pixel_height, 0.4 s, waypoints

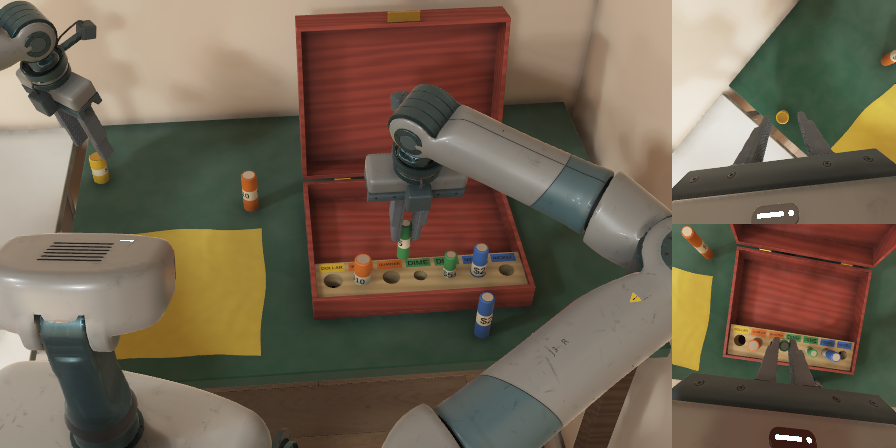R 99 923 942, -3 97 26, 100 0 9, 17. L -411 959 1187, 15 97 21, 81 0 -58, 51. Base. Camera 1044, 0 70 72, 100 0 0

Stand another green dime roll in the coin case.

R424245103499501500483 L091143085500501499500 B500500500
